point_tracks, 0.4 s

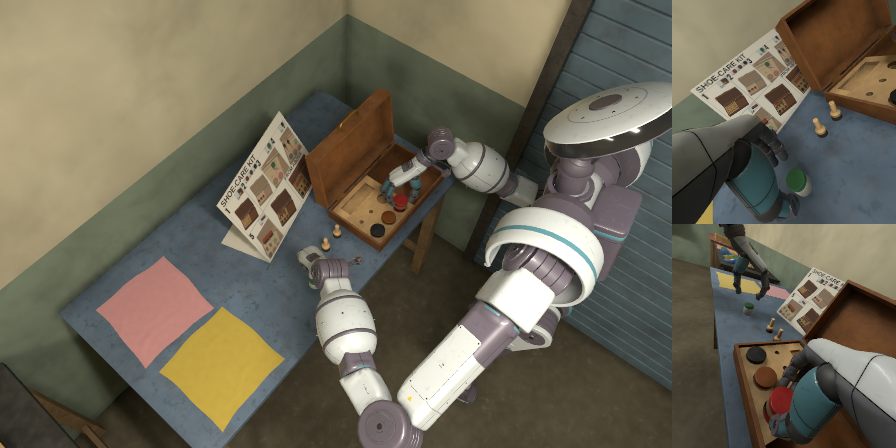R 224 -87 1836, 2 64 76, -99 10 -6, 44, tips 22 24 153, 30 89 155, 6 88 154. L -65 157 1675, 0 52 85, 58 70 -42, 56, tips 21 -20 153, 30 -96 155, 6 -96 155. Base. Camera 1608, 0 -52 -85
0: (402.7, 173.1, 1.744)
1: (409.0, 197.1, 1.838)
2: (390.8, 198.8, 1.834)
3: (0.022, 0.024, 0.153)
4: (0.030, 0.089, 0.155)
5: (0.006, 0.088, 0.154)
10: (313.2, 254.9, 1.572)
11: (321.3, 281.6, 1.659)
12: (307.7, 263.9, 1.691)
13: (0.021, -0.020, 0.153)
14: (0.030, -0.096, 0.155)
15: (0.006, -0.096, 0.155)
base: (0.000, 0.000, 0.000)

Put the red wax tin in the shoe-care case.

0: (402.5, 177.1, 1.765)
1: (406.6, 200.8, 1.859)
2: (392.7, 202.1, 1.856)
3: (0.023, 0.037, 0.151)
4: (0.030, 0.081, 0.153)
5: (0.006, 0.085, 0.153)
10: (313.3, 254.9, 1.572)
11: (321.4, 281.6, 1.659)
12: (307.8, 264.0, 1.691)
